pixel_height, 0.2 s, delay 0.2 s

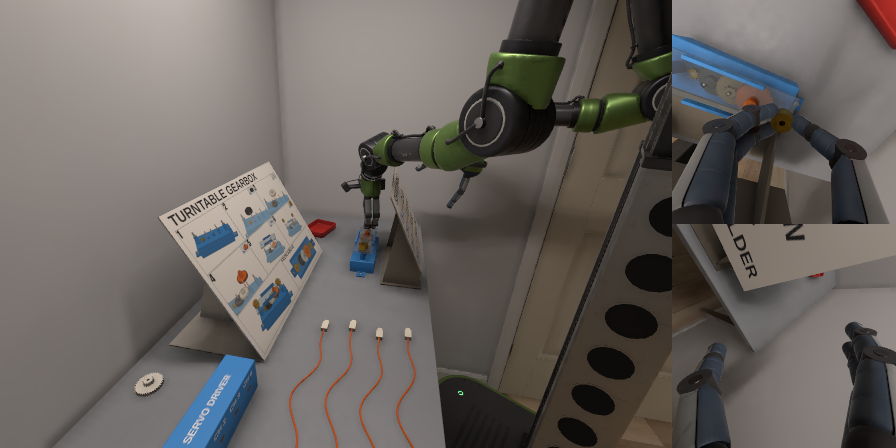R 312 261 921, -63 71 31, -63 -71 32, 126, tips 0 -75 146, 12 74 147, -12 74 147. L 103 359 856, 1 100 -1, -9 1 100, 14, tips 0 16 145, 12 -15 146, -12 -15 146. Base. Camera 443, 0 39 92, 100 -1 0

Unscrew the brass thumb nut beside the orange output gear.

R435184182t500500500 L368221084500491501487t500493497i500505498m500506498 B500500500
